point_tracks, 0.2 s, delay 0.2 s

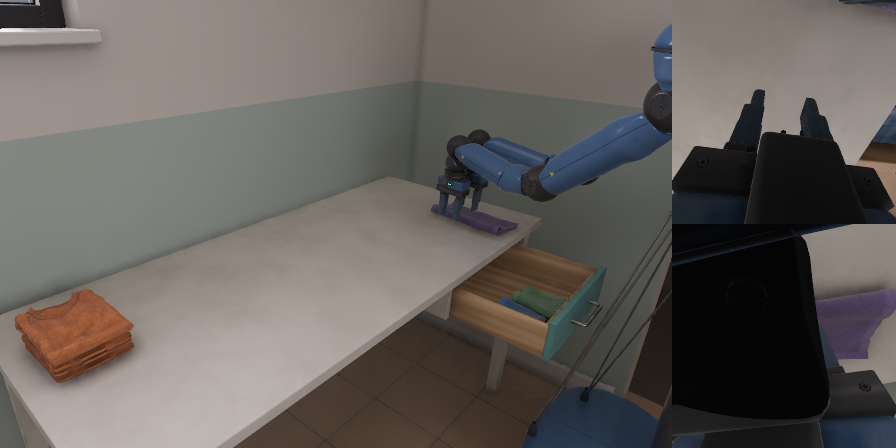R 453 -67 1686, -4 90 43, -69 -34 64, 42. L 374 -36 1618, -4 90 43, 69 33 -64, 42. Base. Camera 1484, 2 -92 -40
0: (472.5, 170.3, 1.634)
1: (474.8, 206.3, 1.666)
2: (459.1, 200.7, 1.706)
10: (453.5, 177.7, 1.566)
11: (456.4, 215.0, 1.598)
12: (440.6, 209.1, 1.637)
base: (0.000, 0.000, 0.000)

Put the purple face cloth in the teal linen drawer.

0: (473.4, 170.1, 1.640)
1: (475.5, 206.1, 1.671)
2: (459.9, 200.5, 1.711)
10: (454.6, 177.2, 1.572)
11: (457.3, 214.5, 1.602)
12: (441.6, 208.6, 1.642)
base: (0.001, -0.086, -0.025)
